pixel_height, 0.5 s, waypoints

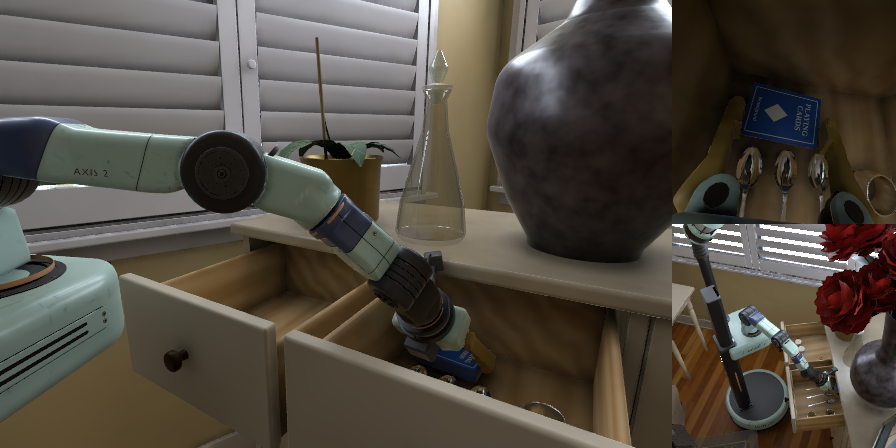R 165 306 505, 44 70 56, 79 0 -62, 91. Camera 330, 0 23 97, 100 0 0

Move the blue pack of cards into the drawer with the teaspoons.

R449352015500500500509
